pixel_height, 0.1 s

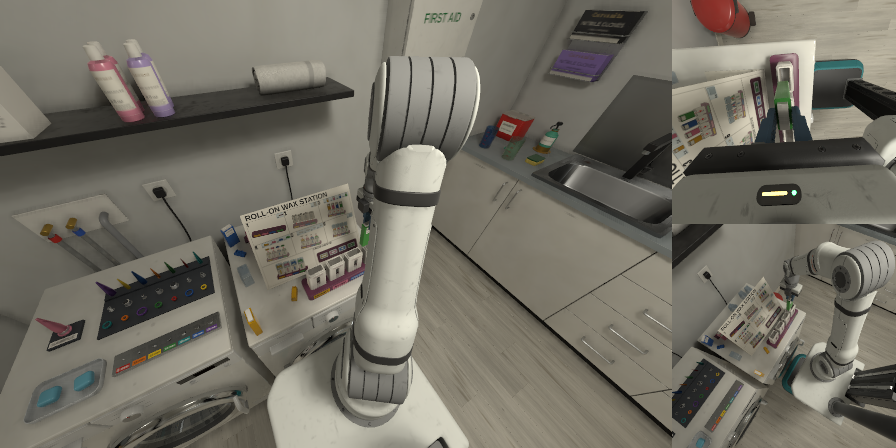R 113 544 539, -1 100 0, 49 1 -87, 21. Base. Camera 787, 0 71 70, 100 0 0

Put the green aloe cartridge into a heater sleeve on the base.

R373223237500500499479
